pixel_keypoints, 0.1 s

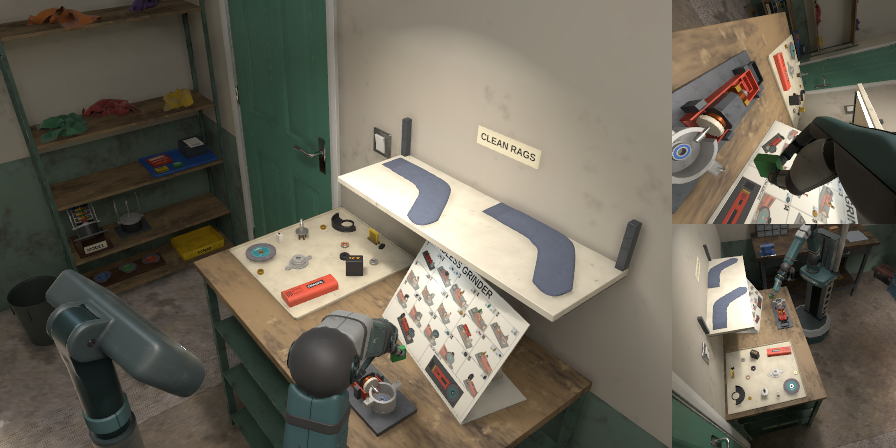R 148 298 1363, 57 57 59, -33 -50 80, 2, tips 16 35 124, 16 60 125, 6 45 63. Base. Camera 1139, -2 -84 -54

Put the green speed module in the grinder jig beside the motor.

R514644521541678526539673522t501510497i501491497m500500500 B500500500
